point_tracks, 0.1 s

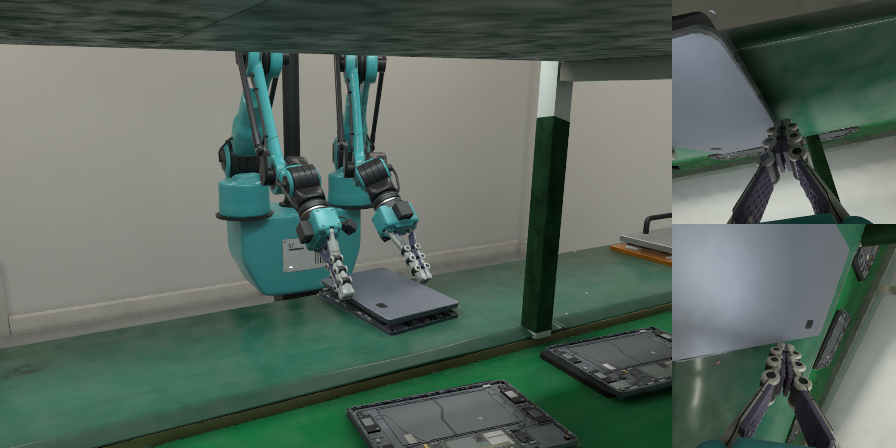R 17 123 1071, 34 83 -44, 35 -55 -76, 0. L 177 103 1161, 36 83 -43, 87 -13 48, 0. Camera 403, 0 -97 -22
0: (322.7, 235.1, 1.124)
1: (341.9, 290.8, 1.079)
2: (345.7, 285.9, 1.064)
10: (397.3, 224.6, 1.212)
11: (425.2, 272.3, 1.166)
12: (417.5, 274.0, 1.156)

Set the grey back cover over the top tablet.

0: (322.4, 235.7, 1.124)
1: (342.1, 291.4, 1.080)
2: (345.9, 286.5, 1.064)
10: (397.4, 225.1, 1.213)
11: (425.0, 273.0, 1.166)
12: (417.2, 274.6, 1.156)
